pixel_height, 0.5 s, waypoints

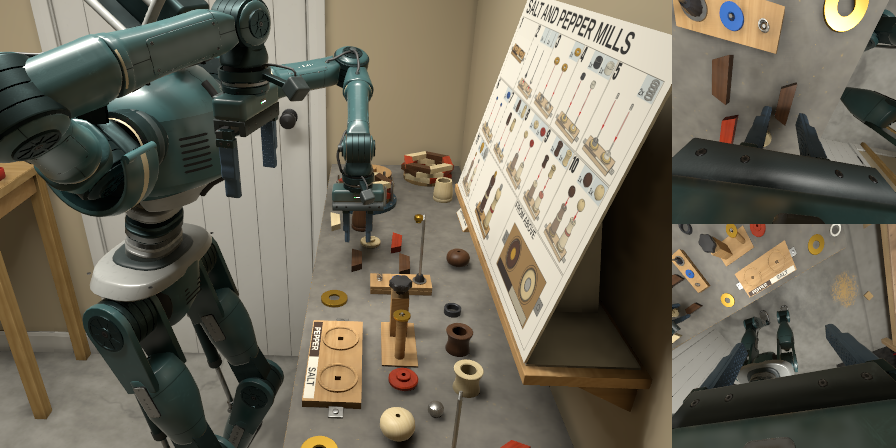R -123 295 742, 0 100 0, -31 0 -95, 110. L 47 588 1091, 1 100 -1, -100 1 4, 36. Base. Camera 662, 0 45 89, 100 0 0

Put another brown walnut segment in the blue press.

R252172366 L356257016500500501500 B500500500
